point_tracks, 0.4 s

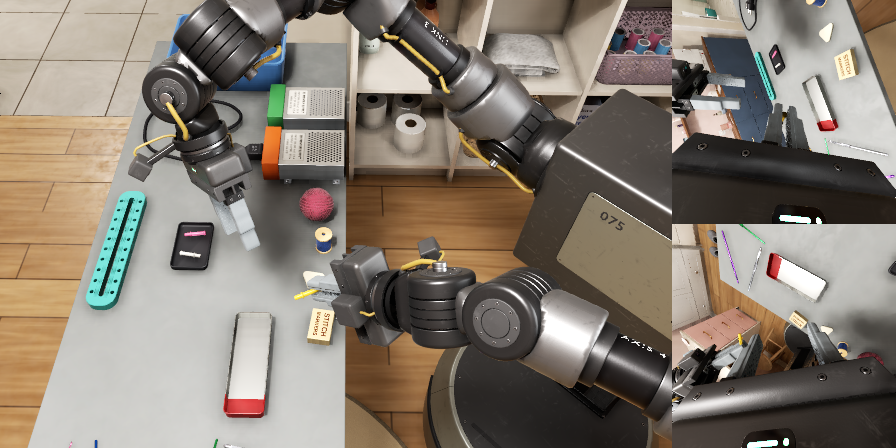R -132 11 830, 27 85 45, -50 -28 82, 64. L -20 84 794, -64 -1 77, 34 90 29, 7. Camera 1675, 0 -61 -79
0: (206.5, 151.7, 0.775)
1: (250.4, 240.3, 0.795)
2: (227.7, 222.4, 0.864)
10: (383.6, 296.9, 0.701)
11: (323.1, 296.4, 0.798)
12: (316.0, 278.6, 0.790)

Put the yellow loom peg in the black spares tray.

0: (237.2, 175.0, 0.732)
1: (282.2, 269.6, 0.743)
2: (269.4, 245.5, 0.819)
10: (383.4, 296.6, 0.701)
11: (322.0, 293.9, 0.797)
12: (316.8, 280.7, 0.791)
